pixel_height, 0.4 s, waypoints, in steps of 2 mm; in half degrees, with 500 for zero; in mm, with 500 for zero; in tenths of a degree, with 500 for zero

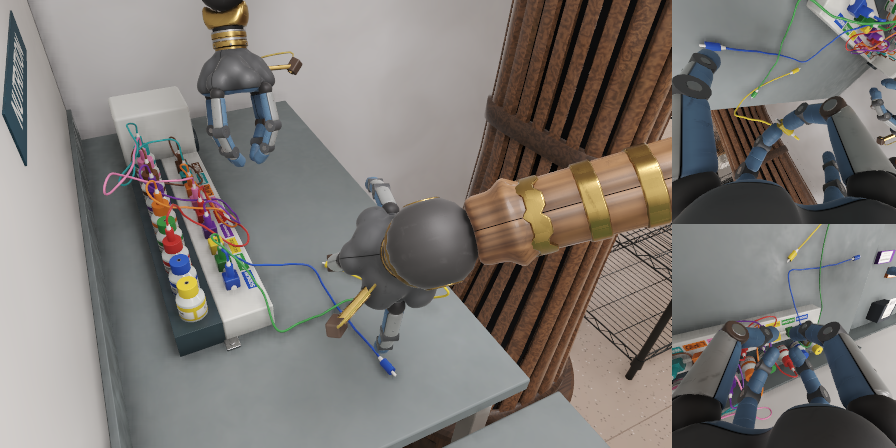R -157 486 798, 11 91 -40, -42 -32 -85, 28, tips 0 -24 179, 24 0 179, 0 24 179, -24 0 179. L 63 506 537, -9 73 68, -99 -3 -10, 5, tips 0 12 161, 115 0 177, 3 -13 162, -116 0 177. Base. Camera 1562, 0 63 78, 100 -1 0

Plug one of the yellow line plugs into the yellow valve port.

R305177541481502489501t500499500i500500500m500500500r499500500 L379266524513463500495t500482485i500500500m497528474r500500500 B500500500
